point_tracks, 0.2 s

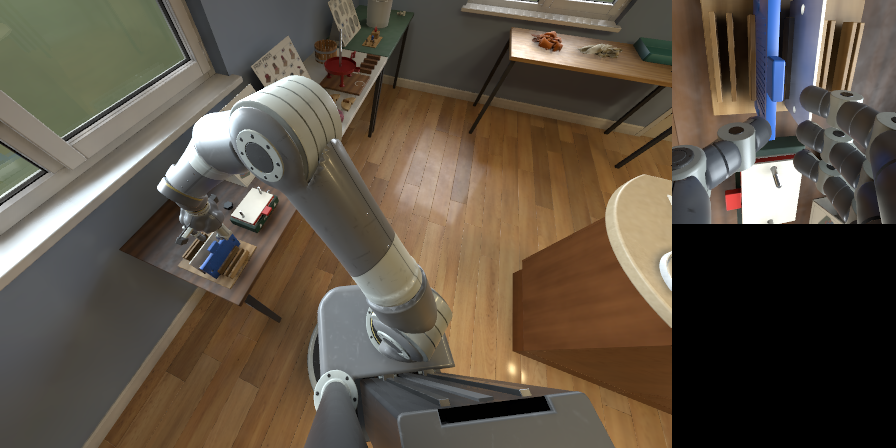R -420 28 765, -25 42 87, -90 -43 -5, 20, tips 0 -23 176, 30 21 179, 0 20 178, -30 20 178. Base. Camera 1604, 0 -51 -86
0: (202.6, 215.5, 0.660)
1: (217.4, 233.7, 0.766)
2: (206.6, 228.6, 0.764)
3: (0.000, -0.023, 0.176)
4: (0.030, 0.021, 0.179)
5: (0.000, 0.020, 0.178)
6: (-0.030, 0.020, 0.178)
base: (0.000, 0.000, 0.000)

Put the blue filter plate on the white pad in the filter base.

0: (192.8, 222.0, 0.652)
1: (212.1, 240.4, 0.757)
2: (201.5, 235.7, 0.758)
